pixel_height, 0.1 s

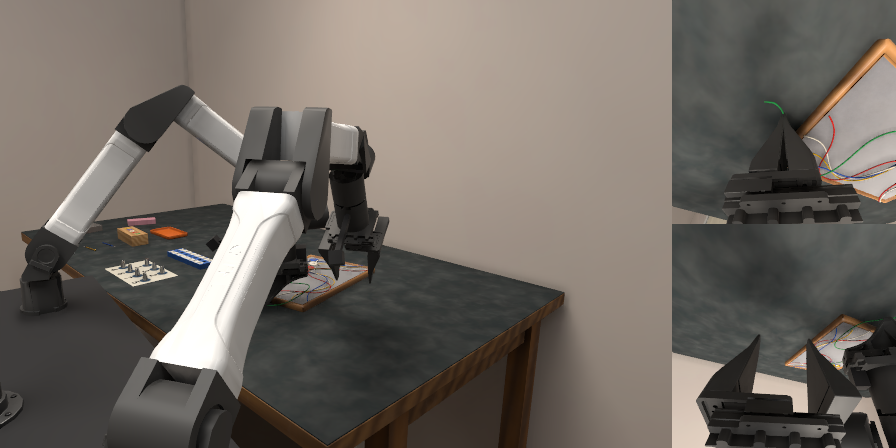R 36 292 842, 15 89 43, -96 2 28, 60. L -143 379 924, 4 100 2, -8 -1 100, 0. Camera 394, 0 23 97, 100 -1 0

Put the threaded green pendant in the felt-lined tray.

L261300016500500501500
